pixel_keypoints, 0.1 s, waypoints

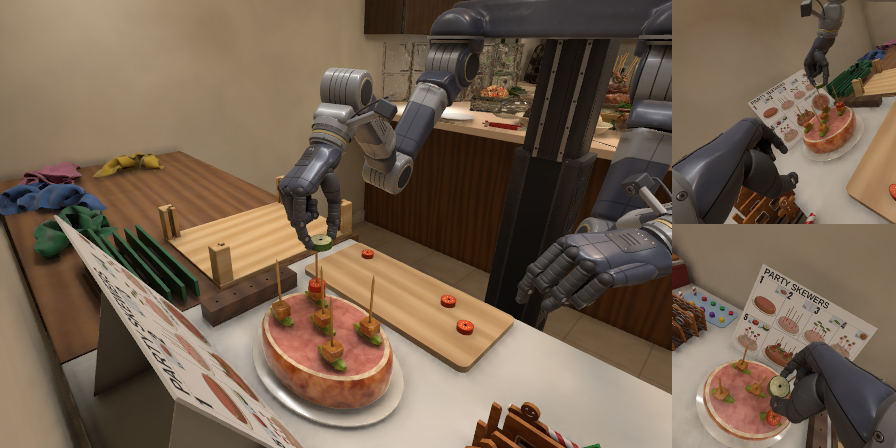R -25 19 591, 15 95 27, -73 29 -62, 17, tips 15 24 124, 15 69 126, 7 44 68, -10 41 61, -22 40 55. L 260 96 495, -47 75 47, 87 31 38, 18, tips 15 -23 125, 16 -70 126, 6 -44 74, -10 -40 66, -22 -39 59. Base. Camera 489, 1 -90 -43

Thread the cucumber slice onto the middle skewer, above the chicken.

R463402488482516480471523494t500505499i500494499m500500501r501499501l500500501 L775507501711616502688605499t500499500i500500500m500500500r500500500l500500500 B500500500
